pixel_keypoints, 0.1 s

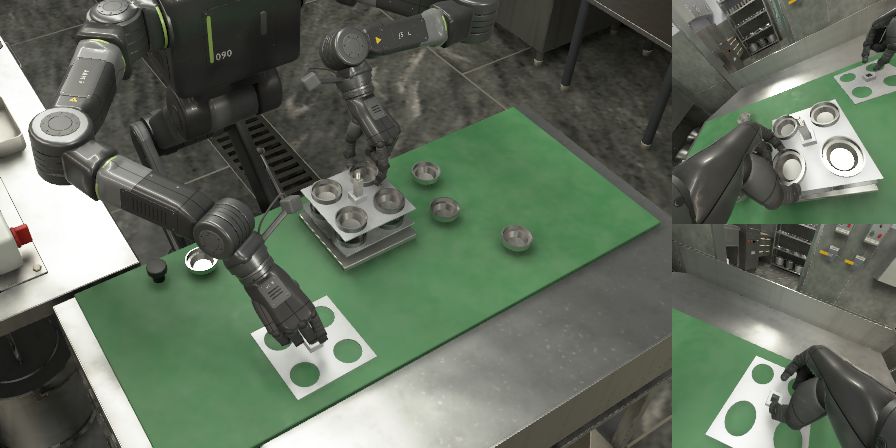R -38 162 1251, 28 52 80, 54 60 -58, 20, tips 15 22 125, 16 72 125, 6 43 75, -10 40 66, -21 39 60. L 52 -98 1452, -15 78 60, -74 -49 46, 33, tips 15 -15 124, 15 -80 125, 6 -45 64, -10 -42 58, -21 -41 53. Base. Camera 1079, 1 -70 -72

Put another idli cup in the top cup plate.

R450600500467636501483665499t500500500i500500500m500500500r501500500l500500500 L539336500516409501539431499t500502500i500500500m500500500r500501500l500500500 B500500500
